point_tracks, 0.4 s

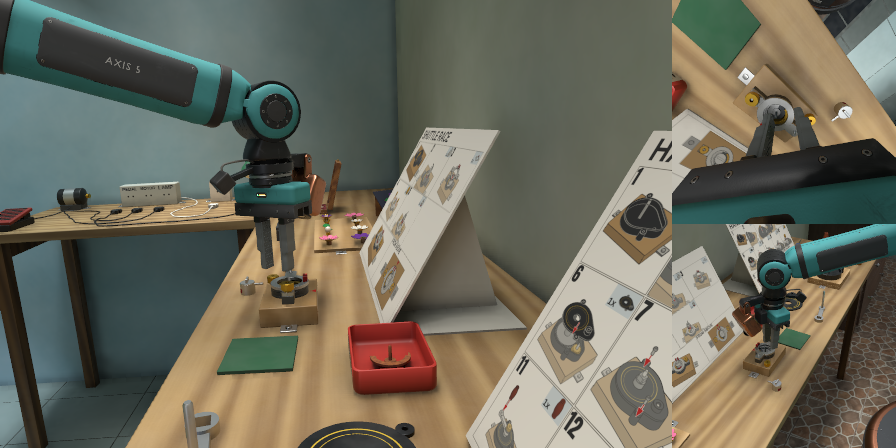R -90 57 748, 6 98 20, -86 -5 50, 29. Camera 284, -5 -98 -20
0: (270.0, 182.7, 0.724)
1: (289.2, 261.7, 0.736)
2: (263.9, 258.8, 0.760)

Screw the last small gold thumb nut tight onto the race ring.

0: (267.0, 182.4, 0.741)
1: (288.5, 256.0, 0.773)
2: (258.3, 260.4, 0.757)
